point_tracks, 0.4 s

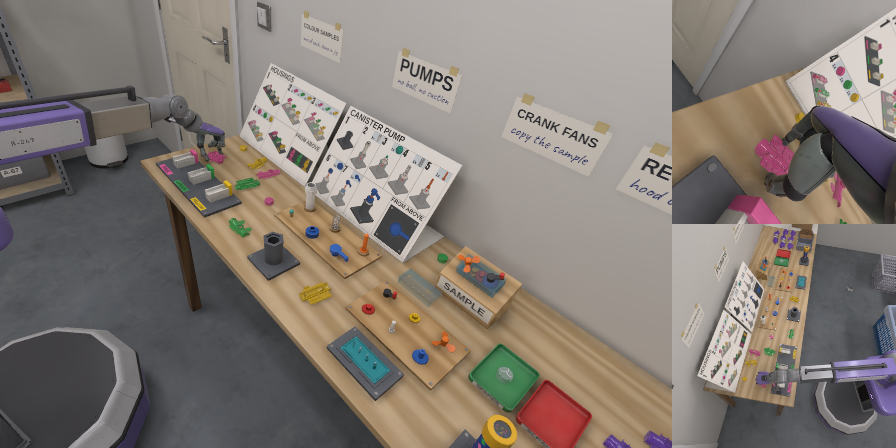R -433 -249 1399, 7 85 53, 60 -46 66, 24, tips 15 14 122, 15 74 123, 7 32 77, -8 29 70, -17 31 60. Base. Camera 745, 10 -77 -63
0: (205.4, 120.0, 1.336)
1: (208.7, 155.3, 1.385)
2: (218.6, 151.0, 1.413)
3: (0.015, 0.014, 0.122)
4: (0.015, 0.074, 0.123)
5: (0.007, 0.032, 0.077)
6: (-0.008, 0.029, 0.070)
7: (-0.017, 0.031, 0.060)
base: (0.000, 0.000, 0.000)

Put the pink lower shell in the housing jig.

0: (204.2, 110.4, 1.318)
1: (209.4, 145.9, 1.371)
2: (215.8, 143.1, 1.391)
3: (0.015, 0.022, 0.121)
4: (0.016, 0.067, 0.123)
5: (0.007, 0.032, 0.074)
6: (-0.008, 0.028, 0.066)
7: (-0.016, 0.031, 0.059)
